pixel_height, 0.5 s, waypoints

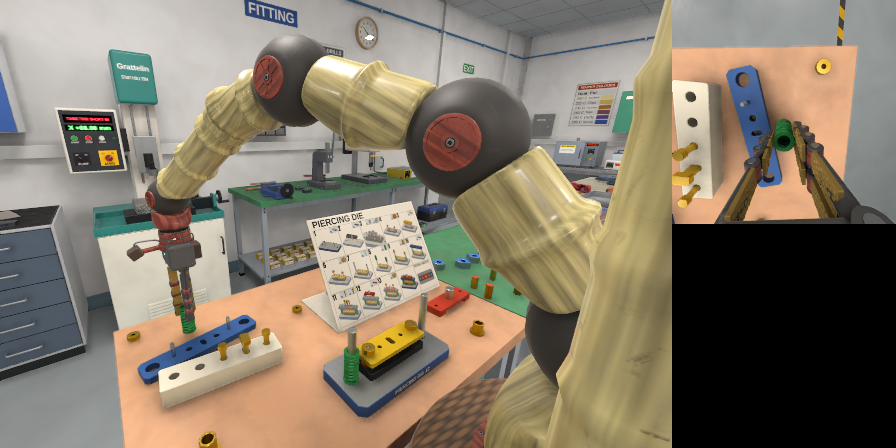R -356 414 636, 0 100 0, -63 0 78, 29. Base. Camera 496, 0 29 96, 100 -1 0

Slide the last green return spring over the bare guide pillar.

R241292142500501500471
